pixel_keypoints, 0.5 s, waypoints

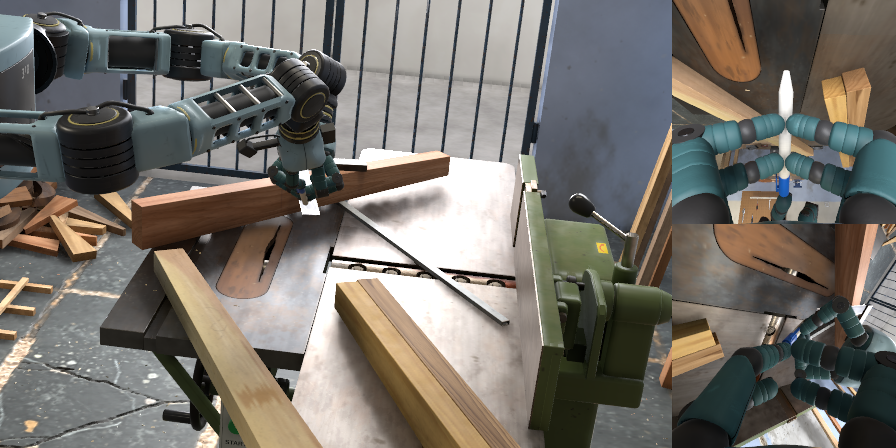R -53 -66 1730, 0 53 85, -25 -82 51, 0, tips 1 0 132, 19 13 106, -19 13 106, -19 -13 106. L -54 -34 1810, -13 97 -21, 99 12 -6, 0, tips 19 9 107, 19 -7 107, -19 -8 107, -19 9 108. Camera 818, 8 -92 -39

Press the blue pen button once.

R460350471463430473460415473t500500500i500501501m500500500r500500500 L475361498471468498462465498t500489491i500517483m500516484r500483484
